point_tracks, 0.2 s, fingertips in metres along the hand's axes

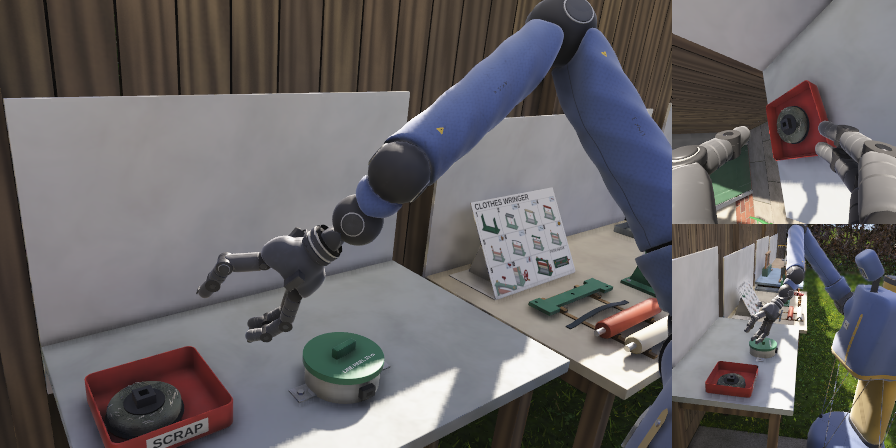R -169 140 886, -77 55 32, 64 64 43, 88, tips 0 -56 177, 15 54 178, -15 54 178. Base. Camera 652, 6 -94 -35
0: (286.3, 269.1, 0.847)
1: (208.8, 288.1, 0.863)
2: (255.6, 325.3, 0.909)
3 thumb: (0.000, -0.056, 0.177)
4 index: (0.015, 0.054, 0.178)
5 middle: (-0.015, 0.054, 0.178)
base: (0.000, 0.000, 0.000)

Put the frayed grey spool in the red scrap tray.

0: (304.4, 269.6, 0.850)
1: (223.8, 284.1, 0.855)
2: (265.8, 317.7, 0.917)
3 thumb: (0.000, -0.056, 0.176)
